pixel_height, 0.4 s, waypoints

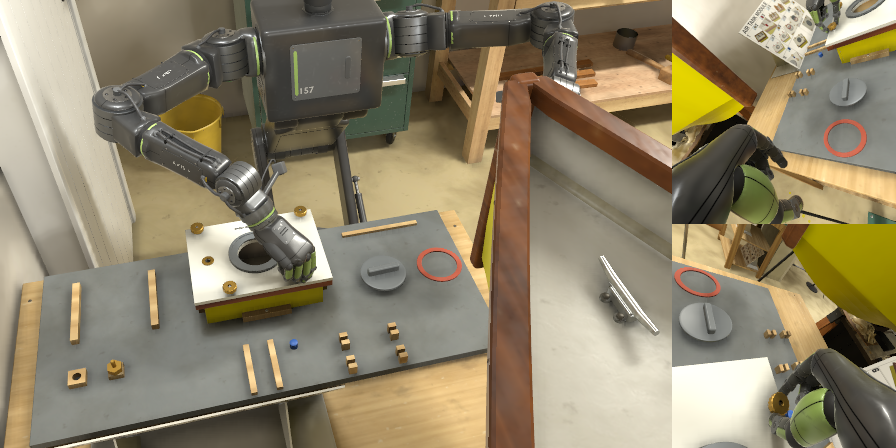R -69 963 841, 0 100 0, 86 0 -51, 9, tips 14 29 124, 15 64 125, 7 43 70, -10 40 61, -21 39 55. L 369 904 998, 0 100 -1, 54 1 84, 22, tips 15 -21 124, 15 -73 125, 7 -43 74, -10 -40 66, -21 -39 60. Base. Camera 1095, 1 70 71, 100 -1 0

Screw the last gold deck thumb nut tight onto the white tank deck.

R294273132500571500491t502510497i502490497m500500495r500500497l500501497 L511198191500500500499t500501500i500500500m500500500r500500499l500500500 B500500500
